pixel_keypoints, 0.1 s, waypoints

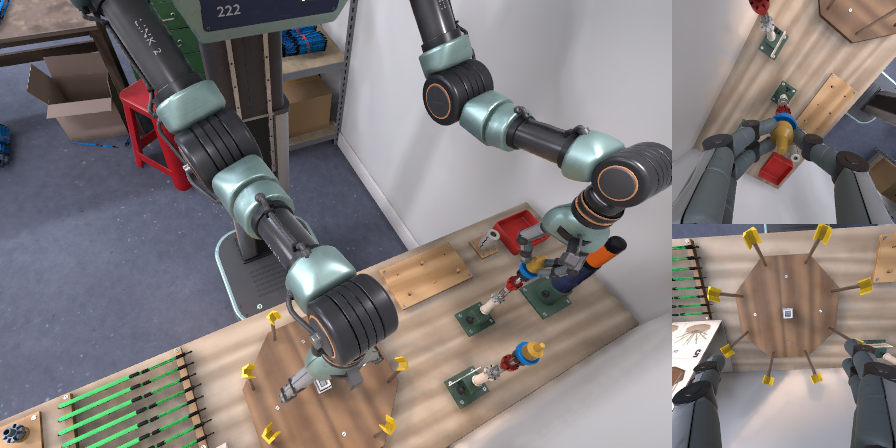R -6 225 569, -9 56 82, 89 -32 32, 126, tips 0 -75 146, 12 74 147, -12 74 147. L 361 68 674, -9 56 82, -84 -49 24, 15, tips 0 16 146, 12 -15 147, -12 -15 146. Base. Camera 1633, 9 -56 -82

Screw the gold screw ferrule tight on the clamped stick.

R502686500450753500535689500 L741498498696546500702561497t500486495i500510496m500509497 B500500500
